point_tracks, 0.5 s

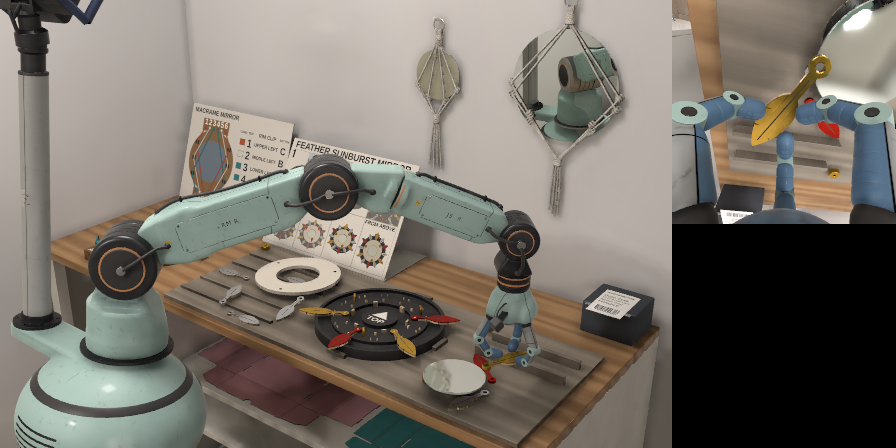R 328 253 1620, 2 93 38, -52 -31 80, 30, tips 0 -27 134, 18 10 132, -17 12 131. Base. Camera 950, -2 -92 -38
0: (511.6, 299.8, 1.575)
1: (517.2, 362.0, 1.600)
2: (499.4, 350.7, 1.640)
3: (0.000, -0.027, 0.134)
4: (0.018, 0.010, 0.132)
5: (-0.017, 0.012, 0.131)
base: (0.000, 0.000, 0.000)

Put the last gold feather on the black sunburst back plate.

0: (470.2, 266.4, 1.701)
1: (474.7, 322.5, 1.735)
2: (461.6, 316.5, 1.759)
3: (0.000, -0.018, 0.129)
4: (0.016, 0.005, 0.130)
5: (-0.016, 0.005, 0.129)
